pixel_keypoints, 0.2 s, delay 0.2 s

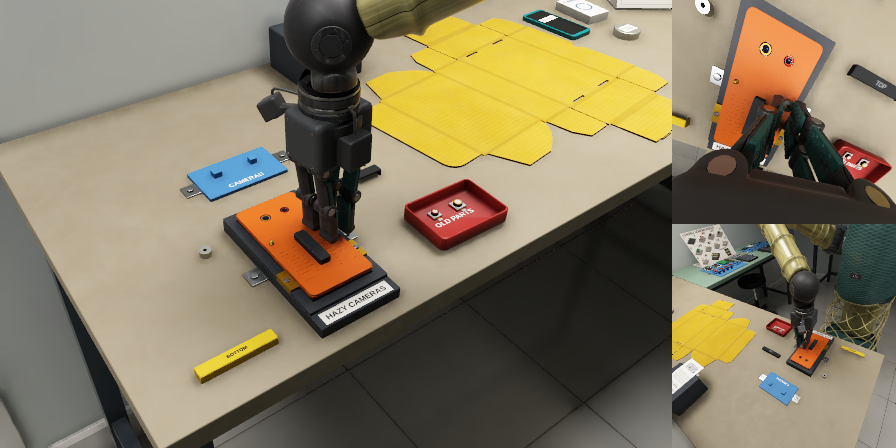R -9 -9 772, -1 76 64, 72 -44 54, 13. Base. Camera 536, 1 -77 -64

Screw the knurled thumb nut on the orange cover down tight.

R494351504485501493502467513 B500500500
